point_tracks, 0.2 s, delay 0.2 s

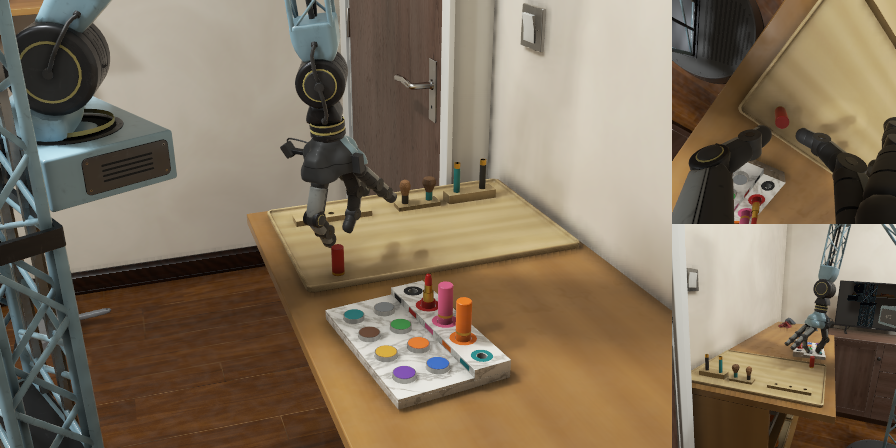R 5 6 1439, 10 88 47, 59 -43 68, 32, tips 0 -29 176, 30 124 157, 0 26 178, -30 125 157. Camera 690, -4 -91 -41
0: (330.8, 165.0, 1.383)
1: (328.8, 233.0, 1.422)
2: (346.2, 220.3, 1.457)
3: (0.000, -0.029, 0.176)
4: (0.030, 0.124, 0.157)
5: (0.000, 0.026, 0.178)
6: (-0.030, 0.125, 0.157)

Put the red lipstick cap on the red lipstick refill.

0: (329.3, 168.5, 1.390)
1: (327.1, 236.1, 1.429)
2: (344.6, 223.2, 1.464)
4: (0.030, 0.125, 0.157)
5: (0.000, 0.027, 0.178)
